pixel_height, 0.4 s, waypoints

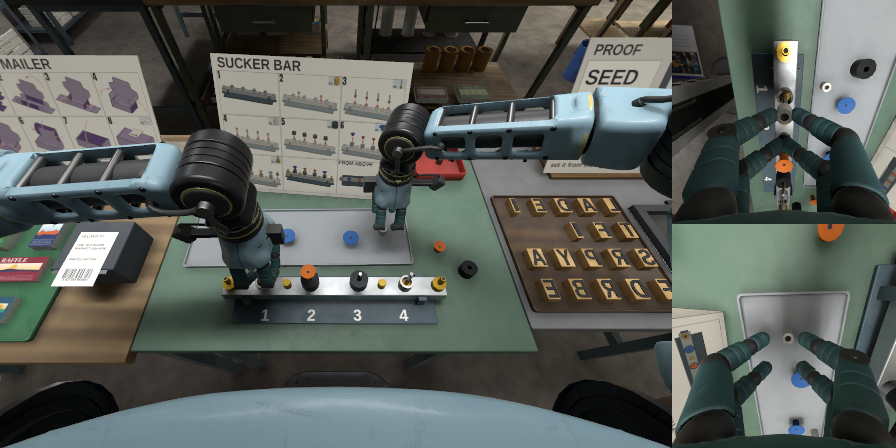R 105 496 335, 1 100 1, -1 1 -100, 28, tips 19 -22 131, 19 22 131, -19 22 131, -19 -22 131. L -119 425 186, 0 100 0, 0 0 100, 11, tips 19 14 130, 19 -13 130, -19 -7 128, -19 5 128. Base. Head 0 57. Camera 560, 0 84 54, 100 0 0

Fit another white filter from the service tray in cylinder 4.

R376222046499500501501t500500500i500500500m500500500r500500500 L263266136500500500489t500491496i499515494m500509496r500492496 B500500500 E499500
